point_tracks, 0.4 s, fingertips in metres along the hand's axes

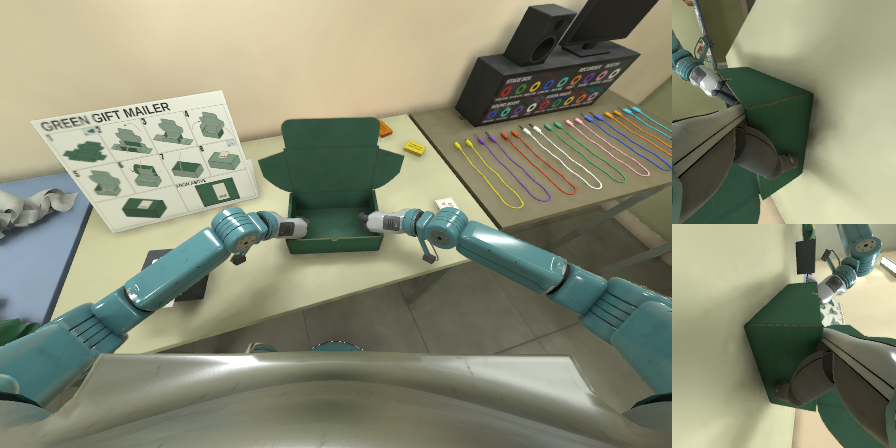R 106 -15 651, -11 -18 98, -99 -3 -11, 12, tips 10 32 123, 21 57 124, 5 60 124. L -122 -7 641, -14 -25 96, -97 -15 -19, 4, tips 14 -35 124, 16 -55 125, 5 -53 123. Base. Head 0 57. Camera 566, 0 -54 -84
0: (385.0, 225.7, 0.533)
1: (376.9, 218.2, 0.653)
2: (366.3, 217.8, 0.649)
3 thumb: (0.010, 0.032, 0.123)
4 index: (0.021, 0.057, 0.124)
5 middle: (0.005, 0.060, 0.124)
10: (290.4, 232.9, 0.526)
11: (288.2, 219.8, 0.639)
12: (296.4, 221.1, 0.643)
13 thumb: (0.014, -0.035, 0.124)
14 index: (0.016, -0.055, 0.125)
15 middle: (0.005, -0.053, 0.123)
base: (0.000, 0.000, 0.000)
head: (0.001, 0.999)

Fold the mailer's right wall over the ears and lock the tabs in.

0: (385.1, 229.1, 0.545)
1: (375.3, 219.4, 0.662)
2: (368.7, 219.3, 0.660)
3 thumb: (0.011, 0.037, 0.123)
4 index: (0.021, 0.057, 0.123)
10: (287.8, 228.9, 0.527)
11: (287.3, 219.1, 0.642)
12: (295.8, 219.3, 0.645)
13 thumb: (0.014, -0.034, 0.124)
14 index: (0.017, -0.056, 0.125)
15 middle: (0.005, -0.054, 0.123)
